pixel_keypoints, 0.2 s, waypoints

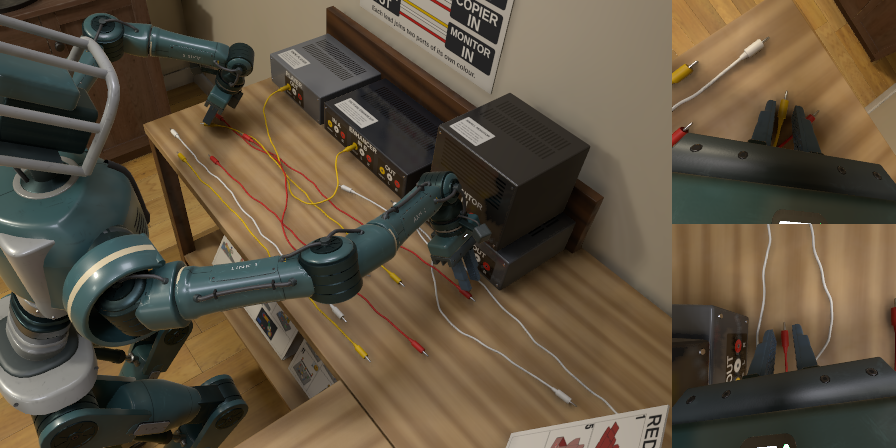R 262 108 1179, 36 83 43, -65 55 -52, 23. L -325 -280 1555, -49 50 71, 23 -72 66, 22. Base. Camera 993, 2 -68 -73

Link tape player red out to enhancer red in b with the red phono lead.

R614506500 L392302510378339510372354510
